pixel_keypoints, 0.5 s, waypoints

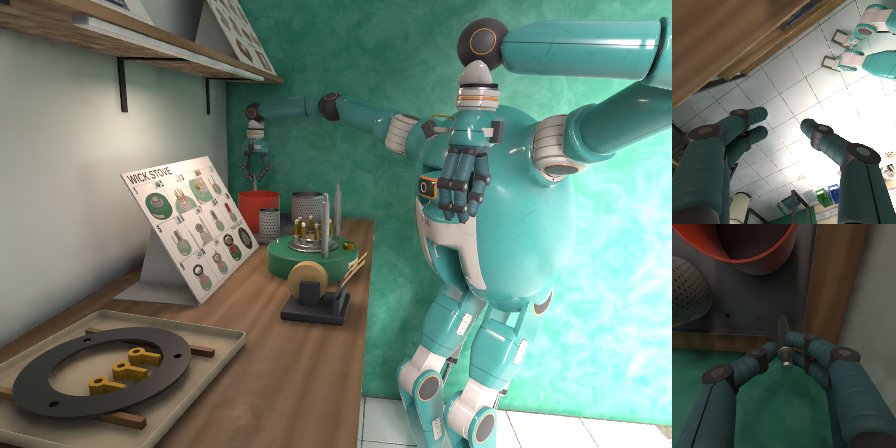R -301 -172 1600, -5 97 24, -100 -4 -3, 7, tips 0 -14 145, 12 10 146, -12 11 146. L 198 -23 658, -4 97 23, 67 -14 73, 35, tips 0 27 145, 12 -25 146, -12 -25 147. Base. Camera 386, 4 -97 -24

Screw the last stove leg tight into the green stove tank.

R432376472434426474429425471t500515493i500489495m500488495 L636357500635473503618479497t500500500i500501500m500500500
